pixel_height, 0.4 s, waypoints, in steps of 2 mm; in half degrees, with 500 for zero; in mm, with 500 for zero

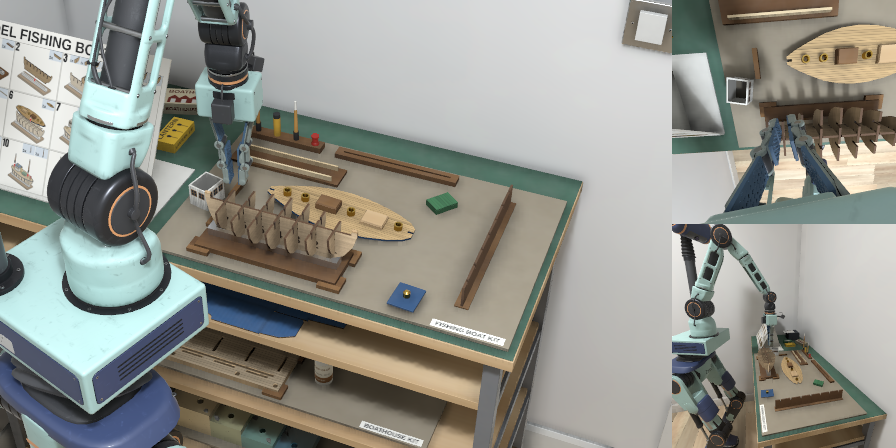R -165 1084 1448, 1 100 0, 98 0 -19, 13. Camera 2017, 0 64 77, 100 0 0

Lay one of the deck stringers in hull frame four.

R255158458500447499500
